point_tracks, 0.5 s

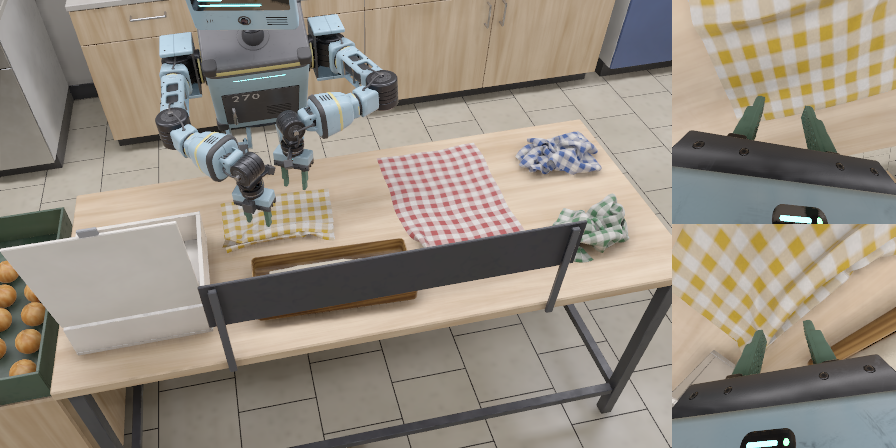R -224 -12 1843, 5 65 76, 95 21 -25, 50. L -124 -125 1952, 2 75 66, -95 -19 25, 50. Base. Camera 1386, -3 -70 -71
0: (251.8, 190.5, 1.752)
1: (247.2, 216.3, 1.852)
2: (269.2, 221.2, 1.835)
10: (292.0, 150.3, 1.873)
11: (284.2, 180.5, 1.961)
12: (305.3, 184.5, 1.943)
base: (0.000, 0.000, 0.000)

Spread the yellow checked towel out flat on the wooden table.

0: (235.0, 189.8, 1.749)
1: (233.3, 215.7, 1.850)
2: (249.7, 225.4, 1.819)
10: (311.7, 159.0, 1.835)
11: (305.3, 185.0, 1.936)
12: (322.8, 194.4, 1.904)
